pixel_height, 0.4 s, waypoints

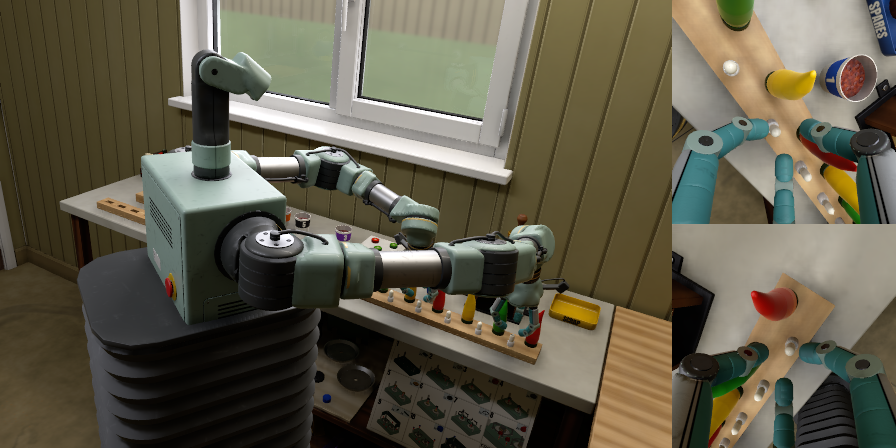R 475 730 1085, 10 98 18, -50 21 -84, 33, tips 0 -25 147, 21 12 147, -21 12 146. L 269 731 1209, 18 94 29, 48 -34 81, 33, tips 0 25 146, 21 -12 147, -21 -12 147. Base. Camera 809, 3 42 91, 100 -7 0

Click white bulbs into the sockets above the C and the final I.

R513332054500500500484t500509500i492496500m506497500 L419298055500500501483t500491500i491505500m507504500 B500500500
